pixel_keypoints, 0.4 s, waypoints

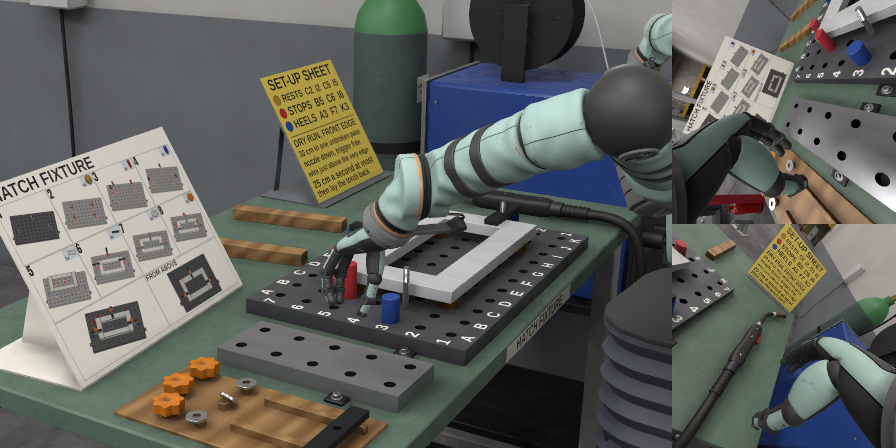R 543 -206 2004, 0 95 32, -74 -21 64, 64, tips 13 1 104, 18 78 105, 3 77 105. L 19 100 1307, -16 97 19, 67 25 -70, 35, tips 13 -15 105, 18 -63 106, 3 -63 106. Base. Camera 623, 0 -95 -32

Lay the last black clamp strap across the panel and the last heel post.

R776254500790349500752339500t500499500i500500500 L514536442522687442486674432t500500500i500500500m500500500 B500500500
